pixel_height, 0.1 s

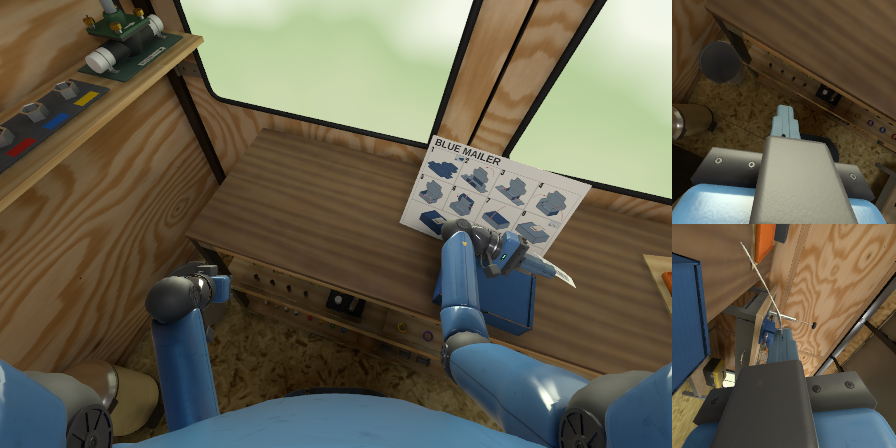R 504 665 314, 90 7 -44, 26 -89 38, 0. L -265 678 290, 1 86 50, 100 0 -1, 0. Base. Head 0 56. Camera 860, 0 83 56, 100 0 0

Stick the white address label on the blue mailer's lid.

R547270194500500500499 L223282182500500500500 B506549500
